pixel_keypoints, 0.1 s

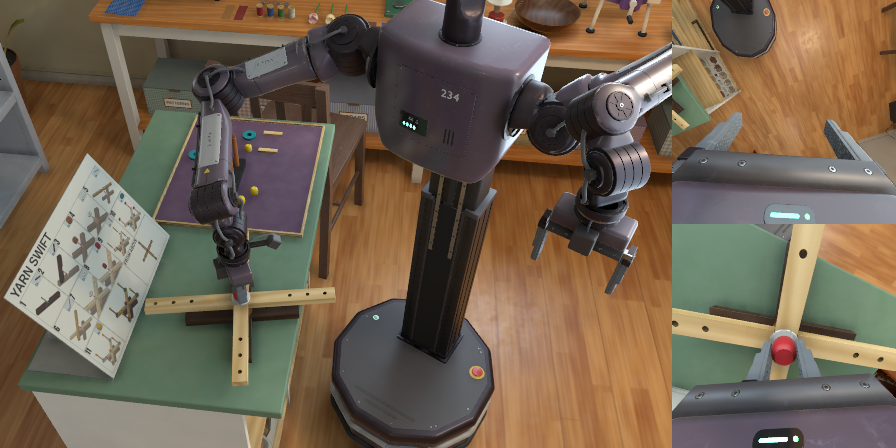R -214 151 1478, -1 69 72, 36 68 -64, 30. L 372 69 1039, -1 69 72, 83 41 -38, 110. Base. Camera 2084, 1 -69 -72

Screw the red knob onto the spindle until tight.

R399549502400585505408618499 L756484500775591500696537500 B500500500
